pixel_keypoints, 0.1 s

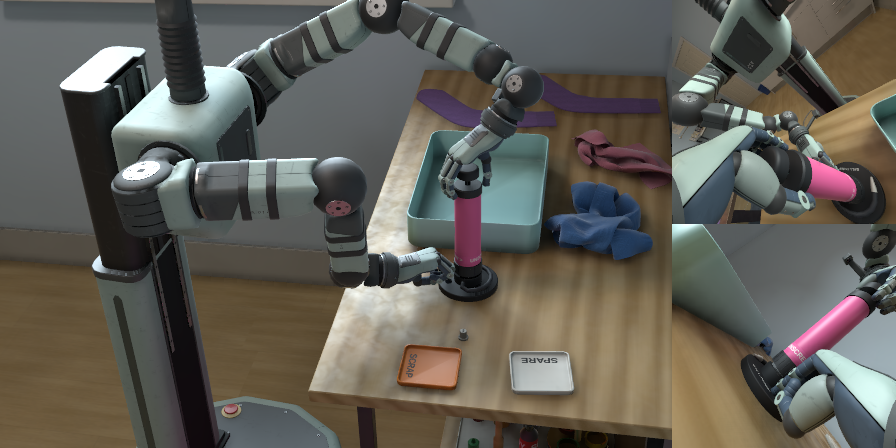R 207 106 1909, 68 54 50, 71 -66 -25, 0, tips 18 37 67, 14 40 105, 5 36 63, -8 34 56. L 232 -69 1810, 7 84 54, 95 -22 21, 59, tips 12 -3 104, 17 -75 106, 3 -75 105, -11 -73 103. Base. Camera 1158, -7 -84 -54

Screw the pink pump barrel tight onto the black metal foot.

R568537502605592502613582502t500500500i501492497m500500500r500500500 L629351500644426508613454491t501500500i500500500m500500500r500497500 B500500500
